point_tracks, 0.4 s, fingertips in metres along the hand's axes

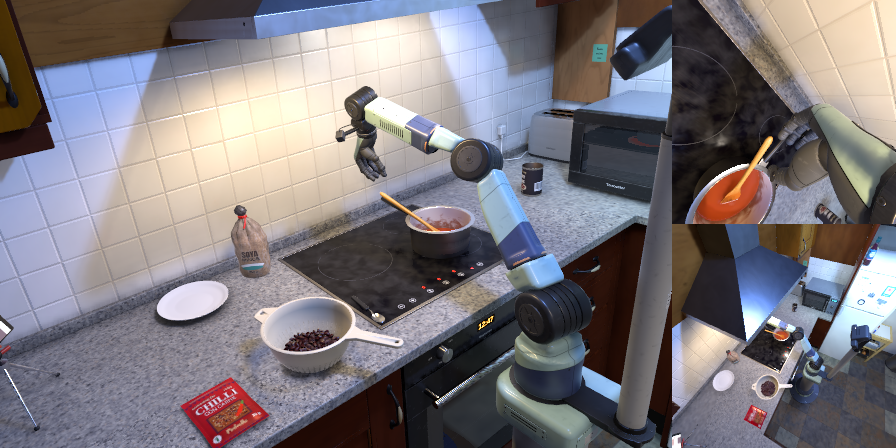R 127 -150 1546, 57 80 20, -46 10 88, 39, tips 15 19 125, 21 73 125, 4 73 125, -12 73 122, -28 75 109. Camera 755, -11 -90 -41
0: (354.6, 141.1, 1.522)
1: (382.0, 171.8, 1.520)
2: (371.7, 175.5, 1.573)
3 thumb: (0.015, 0.019, 0.125)
4 index: (0.021, 0.073, 0.125)
5 middle: (0.004, 0.073, 0.125)
6 ring: (-0.012, 0.073, 0.122)
7 little: (-0.028, 0.075, 0.109)

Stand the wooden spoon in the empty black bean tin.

0: (348.2, 156.5, 1.561)
1: (377.4, 183.2, 1.570)
2: (368.8, 187.0, 1.609)
3 thumb: (0.015, 0.025, 0.124)
4 index: (0.021, 0.069, 0.125)
5 middle: (0.004, 0.071, 0.125)
6 ring: (-0.012, 0.072, 0.122)
